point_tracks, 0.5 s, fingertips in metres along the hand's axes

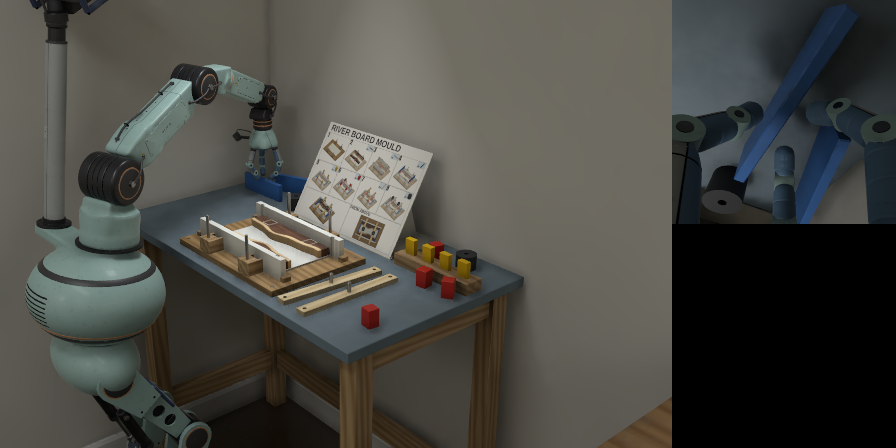R -227 -158 2703, 0 93 37, 75 -25 62, 40, tips 0 -27 147, 25 14 146, -24 14 147. Base. Camera 931, 0 -93 -37
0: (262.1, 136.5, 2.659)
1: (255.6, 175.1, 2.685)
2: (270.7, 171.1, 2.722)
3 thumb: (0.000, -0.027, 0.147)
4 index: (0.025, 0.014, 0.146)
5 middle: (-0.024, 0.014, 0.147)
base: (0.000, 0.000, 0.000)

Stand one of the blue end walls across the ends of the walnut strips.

0: (262.3, 141.4, 2.665)
1: (259.1, 179.1, 2.700)
2: (267.7, 176.8, 2.721)
3 thumb: (0.000, -0.017, 0.146)
4 index: (0.012, 0.007, 0.147)
5 middle: (-0.014, 0.008, 0.147)
